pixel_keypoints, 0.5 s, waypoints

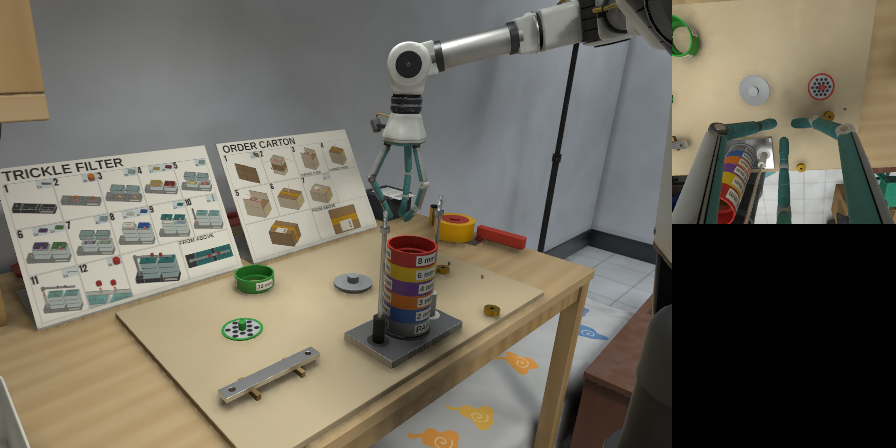R 130 -21 997, -2 95 32, 99 -3 15, 25, tips 0 -19 199, 16 10 199, -16 10 199. Base. Camera 1301, 2 -94 -33

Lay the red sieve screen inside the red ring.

R576456633561532628583530630t500500500i500500500m500500500 B500500500
